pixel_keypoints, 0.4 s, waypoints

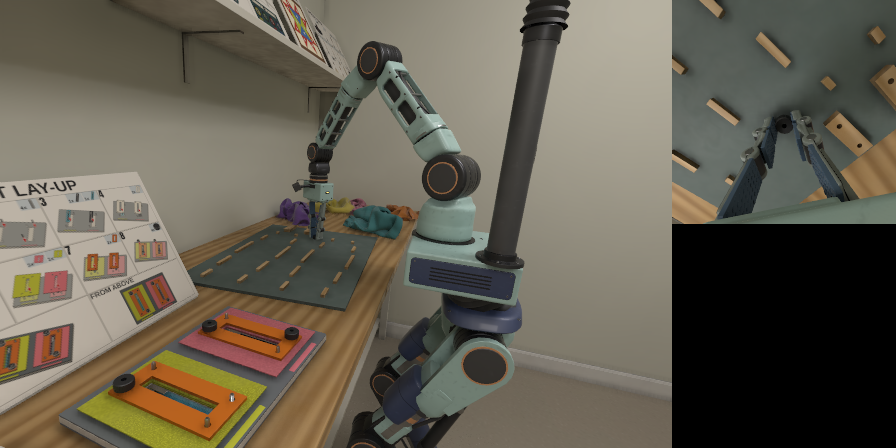R -71 31 1198, -6 97 24, -69 -22 69, 23. Base. Camera 359, 6 -97 -24

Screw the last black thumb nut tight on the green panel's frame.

R481457498482509501476506495
